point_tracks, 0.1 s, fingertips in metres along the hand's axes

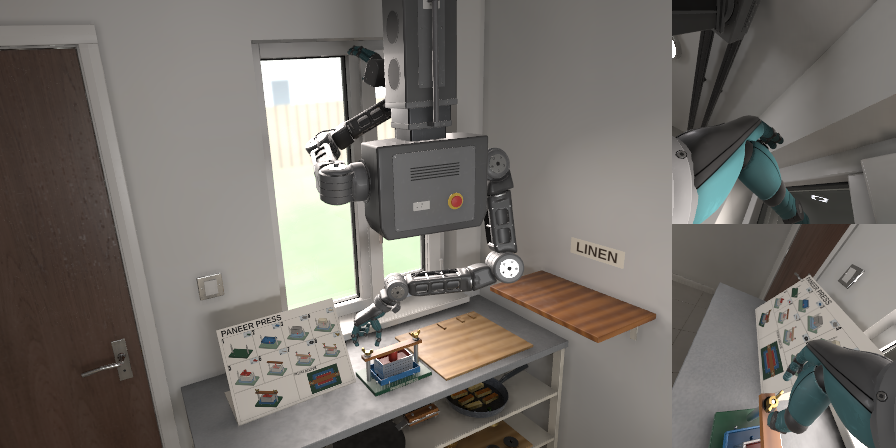R 104 398 1526, 7 96 28, -99 4 13, 33, tips 15 14 124, 15 80 125, 7 44 74, -10 41 66. L 85 -569 1618, -72 -25 64, 35 67 65, 96, tips 15 12 123, 21 -106 124, 4 -106 125, -13 -107 122. Base. Camera 982, -7 -96 -28
0: (364.0, 309.4, 1.493)
1: (373.8, 341.8, 1.523)
2: (358.1, 341.9, 1.529)
3 thumb: (0.015, 0.014, 0.124)
4 index: (0.015, 0.080, 0.125)
5 middle: (0.007, 0.044, 0.074)
6 ring: (-0.010, 0.041, 0.066)
10: (385.7, 63.7, 1.541)
11: (363.9, 77.2, 1.656)
12: (353.6, 47.8, 1.580)
13 thumb: (0.015, 0.012, 0.123)
14 index: (0.021, -0.106, 0.124)
15 middle: (0.004, -0.106, 0.125)
16 ring: (-0.013, -0.107, 0.122)
base: (0.000, 0.000, 0.000)

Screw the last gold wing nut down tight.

0: (363.8, 308.3, 1.493)
1: (373.4, 340.7, 1.523)
2: (358.1, 340.8, 1.530)
3 thumb: (0.016, 0.015, 0.124)
4 index: (0.015, 0.079, 0.126)
10: (385.7, 63.6, 1.541)
11: (363.9, 77.2, 1.656)
12: (353.6, 47.8, 1.580)
